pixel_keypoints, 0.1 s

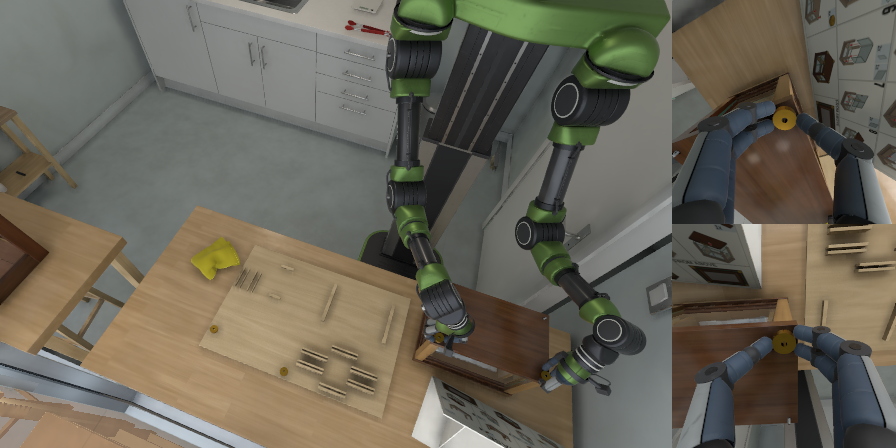R 290 315 979, -8 55 83, -95 -29 10, 22, tips 0 -21 144, 12 19 145, -12 18 146. L 565 406 938, -5 54 84, -73 55 -40, 23, tips 0 22 144, 12 -18 146, -12 -18 146. Base. Camera 2038, 6 -55 -83

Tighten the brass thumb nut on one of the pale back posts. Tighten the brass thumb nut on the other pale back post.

R618647499610664505594669493t500496502i500498502m500497501 L736710500709734498708715500t500499501i500501500m500501500 B500500500
